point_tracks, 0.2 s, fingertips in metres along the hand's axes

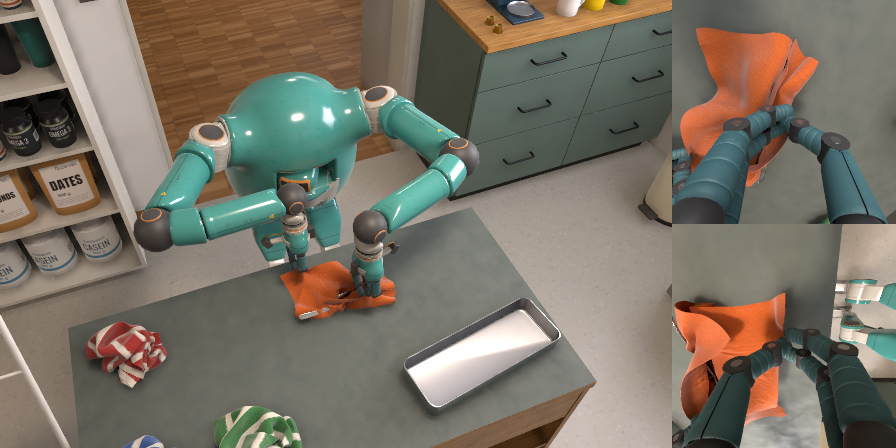R -90 112 1496, 4 71 70, -32 -65 69, 0, tips 0 1 144, 12 9 145, -12 3 147. L 73 159 1420, 1 65 76, 51 65 -56, 0, tips 0 2 144, 12 2 144, -12 -4 146. Base. Camera 2101, -1 -66 -76
0: (294.9, 233.9, 1.412)
1: (300.2, 270.3, 1.489)
2: (297.9, 264.7, 1.503)
3 thumb: (0.000, 0.001, 0.144)
4 index: (0.012, 0.009, 0.145)
5 middle: (-0.012, 0.003, 0.147)
10: (367.2, 259.3, 1.328)
11: (367.9, 292.6, 1.414)
12: (363.4, 286.6, 1.425)
13 thumb: (0.000, 0.002, 0.144)
14 index: (0.012, 0.002, 0.144)
15 middle: (-0.012, -0.004, 0.146)
base: (0.000, 0.000, 0.000)

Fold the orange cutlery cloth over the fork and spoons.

0: (294.9, 234.0, 1.412)
1: (300.2, 270.2, 1.489)
2: (297.9, 264.6, 1.503)
3 thumb: (0.000, 0.015, 0.136)
4 index: (0.012, 0.002, 0.142)
5 middle: (-0.012, -0.012, 0.139)
10: (368.7, 261.1, 1.325)
11: (369.3, 294.4, 1.411)
12: (364.8, 288.4, 1.422)
13 thumb: (0.000, -0.002, 0.142)
14 index: (0.012, 0.003, 0.144)
15 middle: (-0.012, 0.002, 0.144)
